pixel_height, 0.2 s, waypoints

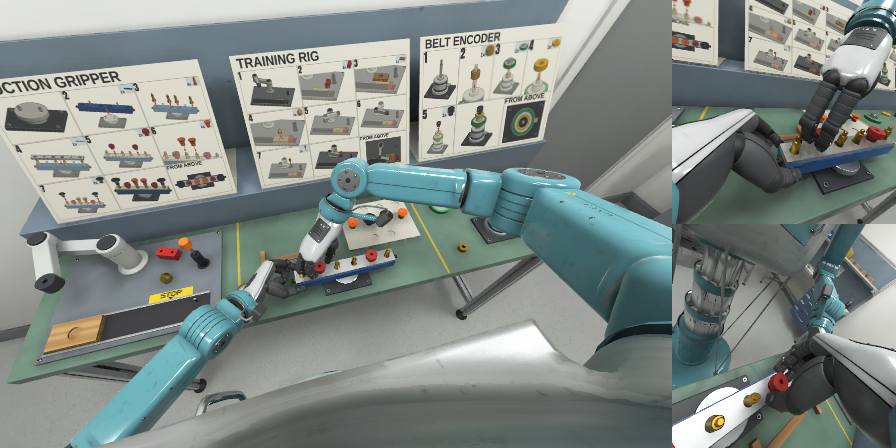R -35 530 263, 0 100 1, -73 1 -69, 28, tips 15 25 125, 21 69 126, 4 67 124. L -86 571 248, 76 62 20, 25 0 -97, 17, tips 15 -25 124, 14 -69 125, 6 -45 63. Base. Head -14 54. Camera 616, 0 81 58, 100 0 0

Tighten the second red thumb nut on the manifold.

R319265087500447500501t500500500i500499500m501503501 L299278045500500500485t503465486i507536484m500500500 B500500500
